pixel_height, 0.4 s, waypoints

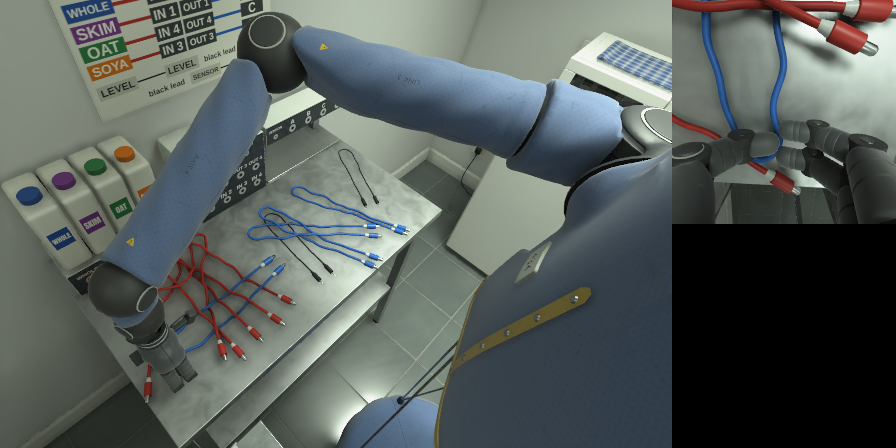R -269 885 288, -1 100 0, 72 1 -69, 0, tips 0 -16 159, 15 4 160, -15 3 159. Base. Camera 898, 8 77 63, 100 -10 0

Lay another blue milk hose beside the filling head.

R177342090500500500500t500509495i500493496m500492496 B500500500
